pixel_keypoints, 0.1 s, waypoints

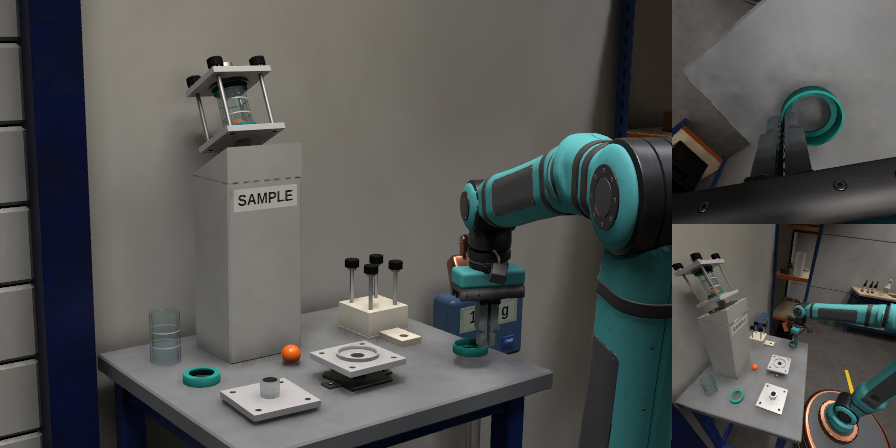R 247 189 1580, -1 98 20, -97 4 -25, 4. Camera 529, 1 -98 -19

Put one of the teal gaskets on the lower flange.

R618525475621634474610634476
